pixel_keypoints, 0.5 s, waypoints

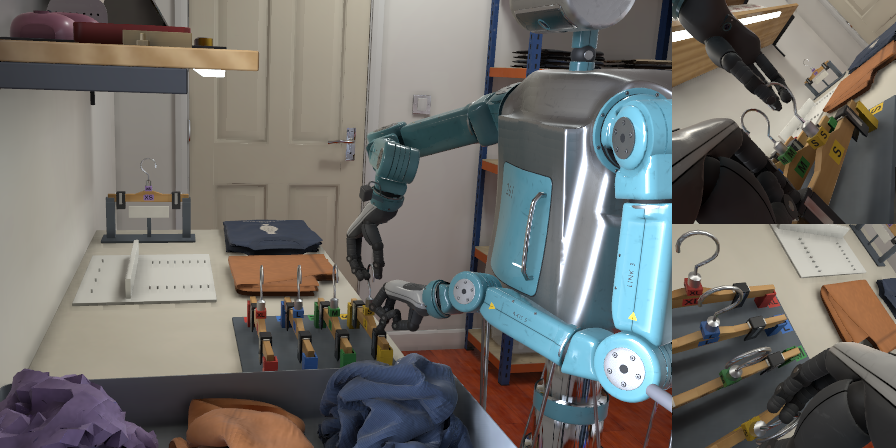R 64 93 1408, 13 99 -3, -59 10 80, 23, tips 12 27 125, 24 64 125, 7 65 125. L 87 190 1344, -43 76 50, 64 64 -43, 0, tips 21 -45 80, 17 -52 126, 6 -43 75. Base. Camera 548, 4 -98 -21

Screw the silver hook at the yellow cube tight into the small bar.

R523479500536570505527572496t511509498i500500500m498498499 L575590501549667500541656500t501500501i500500500m500500500 B500499500
